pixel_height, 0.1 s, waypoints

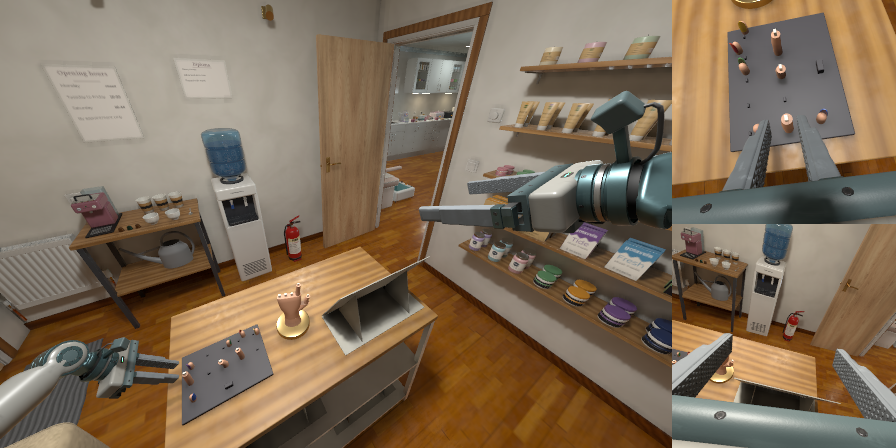R 212 171 369, -46 41 79, 83 -12 54, 128. L -496 735 352, 47 83 31, 50 4 -86, 34. Base. Camera 841, 0 52 86, 100 0 0

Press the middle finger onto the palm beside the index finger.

R452199670500500500500 L178376075499500500500 B500500500
